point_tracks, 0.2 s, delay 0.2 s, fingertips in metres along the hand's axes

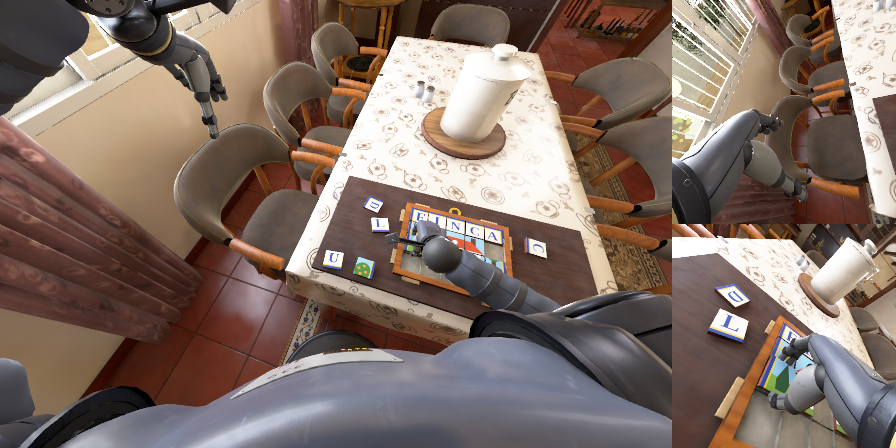R 241 58 680, 3 45 89, 32 -85 41, 51, tips 15 13 124, 24 79 125, 6 79 125, -10 43 56, -22 42 51. L -216 -203 404, 0 54 84, 18 83 -53, 96, tips 15 12 123, 21 -106 124, 4 -106 125, -13 -107 122, -28 -104 102. Base. Camera 653, 0 -54 -84
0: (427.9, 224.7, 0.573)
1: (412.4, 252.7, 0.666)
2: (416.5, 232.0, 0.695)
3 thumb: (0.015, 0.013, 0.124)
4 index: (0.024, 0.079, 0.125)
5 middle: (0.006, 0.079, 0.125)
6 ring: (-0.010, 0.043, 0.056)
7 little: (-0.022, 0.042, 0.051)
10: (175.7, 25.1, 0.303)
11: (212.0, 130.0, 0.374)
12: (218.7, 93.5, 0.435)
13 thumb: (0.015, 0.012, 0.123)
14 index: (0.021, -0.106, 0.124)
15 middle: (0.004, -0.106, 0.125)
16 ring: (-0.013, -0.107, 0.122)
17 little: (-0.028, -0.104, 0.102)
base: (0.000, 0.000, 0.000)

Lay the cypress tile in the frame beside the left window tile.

0: (427.5, 225.3, 0.576)
1: (412.6, 250.8, 0.671)
2: (415.8, 234.5, 0.694)
3 thumb: (0.017, 0.023, 0.123)
4 index: (0.023, 0.073, 0.125)
5 middle: (0.006, 0.075, 0.125)
10: (175.6, 25.2, 0.303)
11: (211.9, 130.0, 0.374)
12: (218.6, 93.5, 0.435)
